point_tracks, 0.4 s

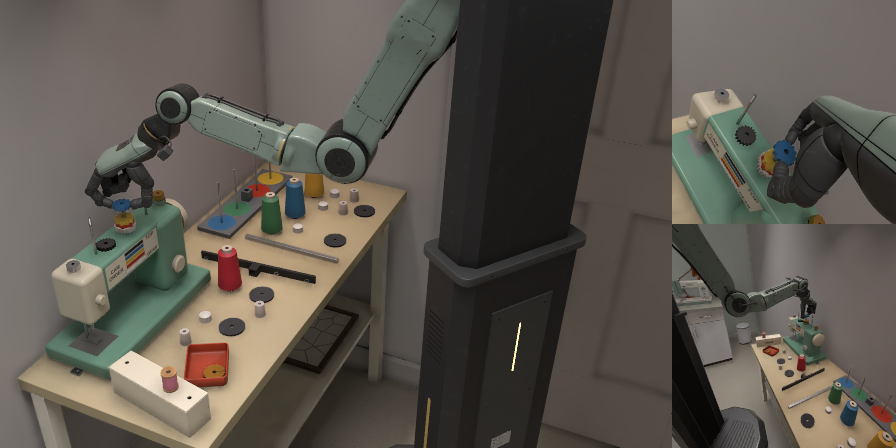R -439 -33 1597, -5 84 53, -100 -4 -3, 18, tips 22 31 129, 23 82 130, 8 54 76, -14 51 68. Base. Camera 1102, 0 -84 -54
0: (116.3, 155.3, 1.533)
1: (131.3, 207.6, 1.598)
2: (112.6, 206.8, 1.596)
3: (0.022, 0.031, 0.129)
4: (0.023, 0.082, 0.130)
5: (0.008, 0.054, 0.076)
6: (-0.014, 0.051, 0.068)
base: (0.000, 0.000, 0.000)

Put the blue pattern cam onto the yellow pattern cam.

0: (117.0, 160.4, 1.539)
1: (128.1, 212.2, 1.604)
2: (117.1, 211.7, 1.603)
3: (0.022, 0.039, 0.126)
4: (0.024, 0.074, 0.128)
